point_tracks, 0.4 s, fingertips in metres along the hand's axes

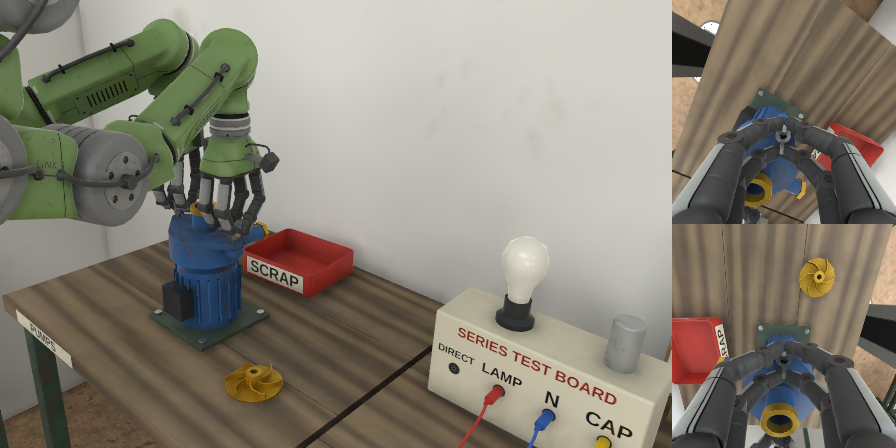R -161 4 944, -4 92 39, -58 30 -76, 0, tips 19 -6 144, 18 7 144, -18 6 144, -18 -7 144. L -269 -38 1030, -4 92 39, 21 -38 90, 0, tips 19 7 145, 18 -6 145, -18 -9 145, -18 4 145. Base. Camera 576, 4 -92 -39
0: (230.0, 152.0, 0.897)
1: (236.8, 223.8, 0.951)
2: (227.8, 227.6, 0.936)
3 thumb: (0.019, -0.006, 0.144)
4 index: (0.018, 0.007, 0.144)
5 middle: (-0.018, 0.006, 0.144)
6 ring: (-0.018, -0.007, 0.144)
10: (173.4, 132.5, 0.983)
11: (180.7, 198.9, 1.039)
12: (175.5, 202.9, 1.021)
13 thumb: (0.019, 0.007, 0.145)
14 index: (0.018, -0.006, 0.145)
15 middle: (-0.018, -0.009, 0.145)
16 ring: (-0.018, 0.004, 0.145)
base: (0.000, 0.000, 0.000)

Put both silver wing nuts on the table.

0: (230.1, 145.6, 0.893)
1: (233.6, 217.5, 0.949)
2: (231.1, 222.4, 0.931)
3 thumb: (0.019, 0.023, 0.123)
4 index: (0.018, -0.036, 0.109)
5 middle: (-0.018, -0.036, 0.108)
6 ring: (-0.018, 0.036, 0.108)
10: (172.4, 120.2, 0.974)
11: (178.8, 187.7, 1.030)
12: (175.6, 191.8, 1.011)
13 thumb: (0.019, -0.027, 0.120)
14 index: (0.018, 0.039, 0.105)
15 middle: (-0.018, 0.037, 0.107)
16 ring: (-0.018, -0.039, 0.105)
